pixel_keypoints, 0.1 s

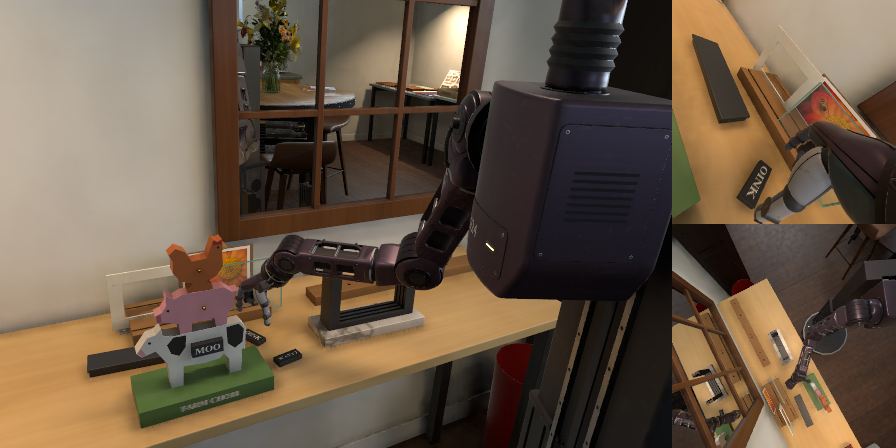R -186 202 1140, -6 93 37, -80 -27 53, 50, tips 12 -3 105, 12 82 105, 5 37 62, -9 34 55, -18 33 50. Base. Camera 684, 6 -93 -37

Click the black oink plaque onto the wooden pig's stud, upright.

R417579508429658507405639509t500498500i500503500m500500500r500501499l500500500 B500500500
